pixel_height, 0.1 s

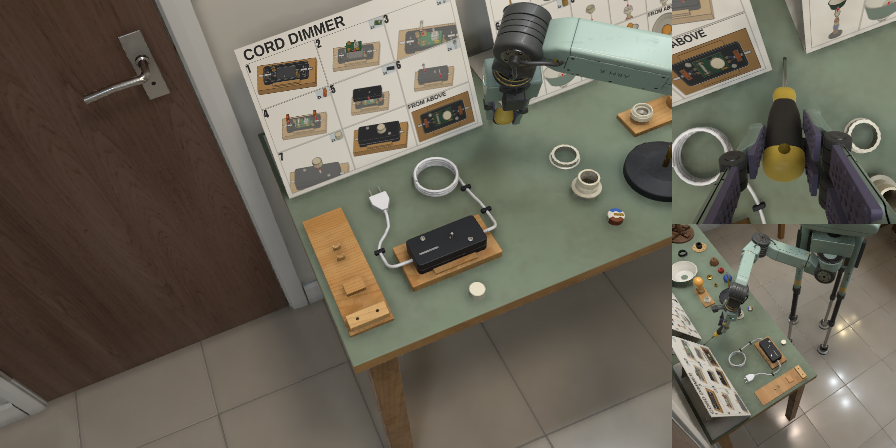R 173 827 815, 0 93 36, 100 0 -2, 31. Base. Camera 966, -12 80 58, 99 15 0

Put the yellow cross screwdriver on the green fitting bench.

R502124119498500500469
